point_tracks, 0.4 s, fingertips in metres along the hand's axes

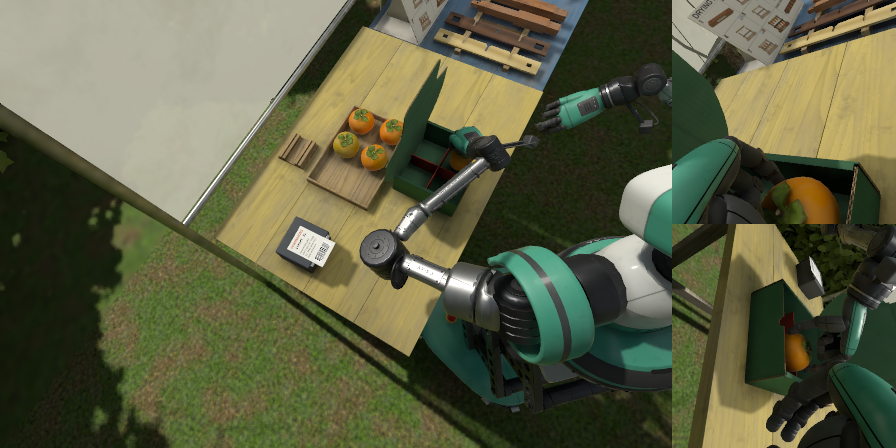R 575 -269 960, -18 -4 98, -88 45 -14, 9, tips 15 35 124, 24 59 126, 6 59 126, -10 40 66, -21 39 59. L 368 -200 1001, 12 29 95, 20 93 -31, 45, tips 16 -5 125, 15 -86 126, 6 -45 63, -10 -43 56, -22 -42 50. Base. Camera 1809, -10 -33 -94
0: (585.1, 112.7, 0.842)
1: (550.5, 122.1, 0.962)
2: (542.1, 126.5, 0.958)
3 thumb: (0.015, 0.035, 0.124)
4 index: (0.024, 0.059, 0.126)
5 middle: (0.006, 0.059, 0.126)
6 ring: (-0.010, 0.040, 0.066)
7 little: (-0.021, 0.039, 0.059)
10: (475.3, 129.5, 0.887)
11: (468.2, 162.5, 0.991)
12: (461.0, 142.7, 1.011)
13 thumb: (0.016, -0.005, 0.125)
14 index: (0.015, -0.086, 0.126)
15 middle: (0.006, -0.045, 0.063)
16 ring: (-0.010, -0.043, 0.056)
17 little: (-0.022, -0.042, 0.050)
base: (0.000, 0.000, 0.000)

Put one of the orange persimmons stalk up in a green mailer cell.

0: (585.2, 112.7, 0.842)
1: (550.6, 122.1, 0.962)
2: (542.2, 126.5, 0.958)
3 thumb: (0.015, 0.036, 0.124)
10: (471.7, 137.4, 0.920)
11: (464.3, 166.2, 1.026)
12: (459.0, 151.4, 1.042)
13 thumb: (0.016, -0.021, 0.124)
14 index: (0.016, -0.072, 0.125)
15 middle: (0.006, -0.044, 0.063)
16 ring: (-0.010, -0.042, 0.056)
17 little: (-0.021, -0.041, 0.051)
